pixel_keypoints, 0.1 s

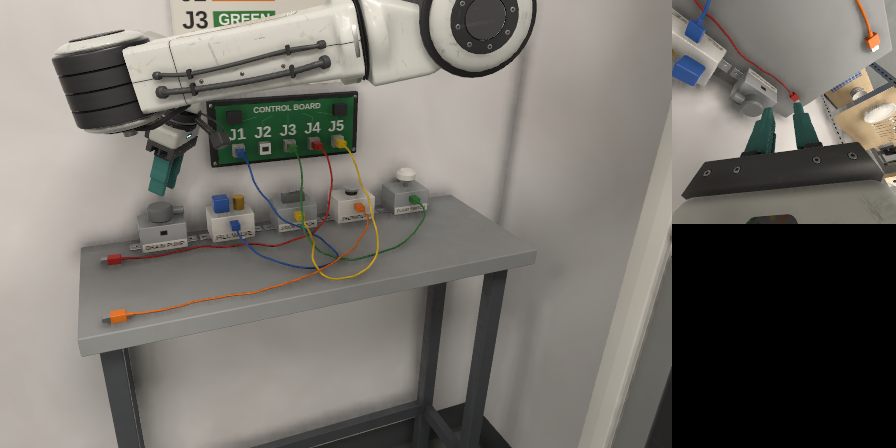R -313 -73 1000, -35 82 45, -20 40 -89, 28. Base. Camera 1371, 2 -91 -42

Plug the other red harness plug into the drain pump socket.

R322375503311457498302472497 B500500500
